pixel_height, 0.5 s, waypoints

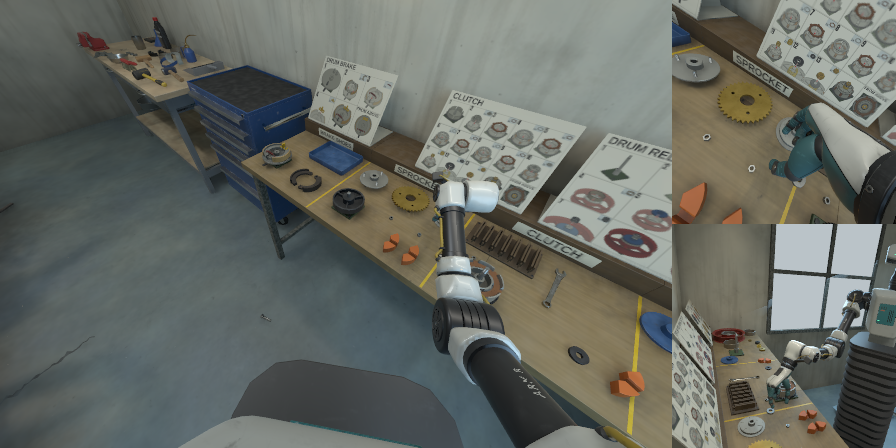R 342 569 555, -22 96 15, 54 -1 84, 30, tips 15 16 124, 15 78 125, 6 43 74, -10 40 66, -21 39 60. Base. Camera 678, 0 75 66, 100 -1 0

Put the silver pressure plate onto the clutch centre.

R439212101499500501499t500500500i500500500m500500499r500500500l500500500 B563425501
